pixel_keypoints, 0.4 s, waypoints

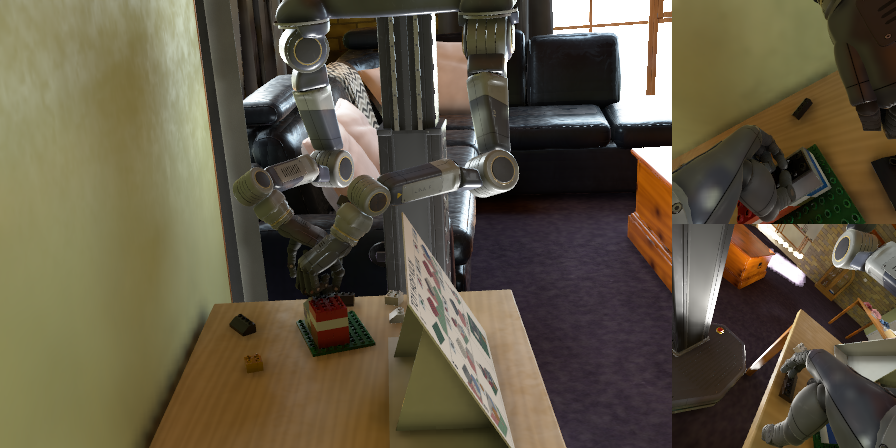R -49 105 1913, 8 94 32, 99 -5 -11, 77, tips 15 0 124, 24 92 125, 6 93 125, -10 40 66, -22 39 59. L -32 151 1748, 8 94 32, 97 -15 21, 0, tips 18 -35 106, 19 -53 108, 6 -43 74, -10 -41 66, -21 -39 59. Base. Camera 777, -8 -94 -32

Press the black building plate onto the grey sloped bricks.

R473493500454570500500567500t500499500i500501500m500501500r500500500l500500500 L479539504489618504480621504t500494500i501502500m500500500r500500500l500500500 B500500500
